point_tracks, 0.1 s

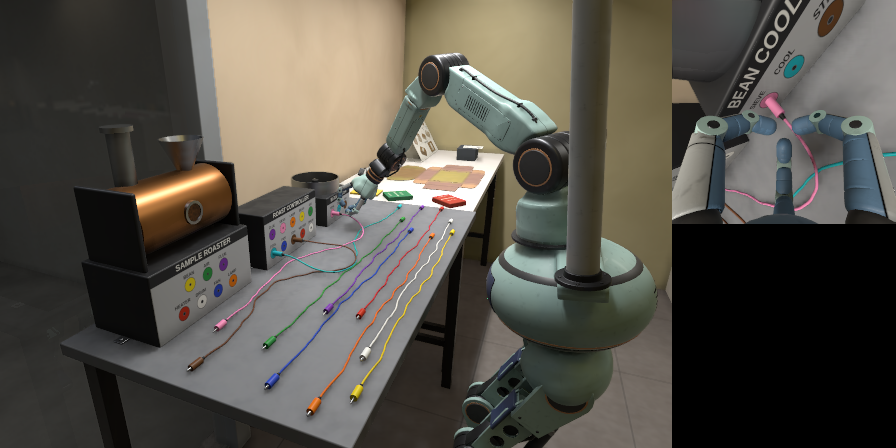R 33 -52 1547, -59 67 45, 75 66 0, 20, tips 0 -18 133, 16 9 132, -16 9 133. Base. Camera 534, -1 -94 -34
0: (365.7, 184.0, 1.493)
1: (340.2, 204.5, 1.547)
2: (348.9, 212.1, 1.547)
3: (0.000, -0.018, 0.133)
4: (0.016, 0.009, 0.132)
5: (-0.016, 0.009, 0.133)
base: (0.000, 0.000, 0.000)

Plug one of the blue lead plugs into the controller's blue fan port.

0: (370.6, 176.4, 1.461)
1: (346.8, 197.7, 1.527)
2: (356.0, 204.7, 1.528)
4: (0.016, 0.010, 0.132)
5: (-0.015, 0.009, 0.133)
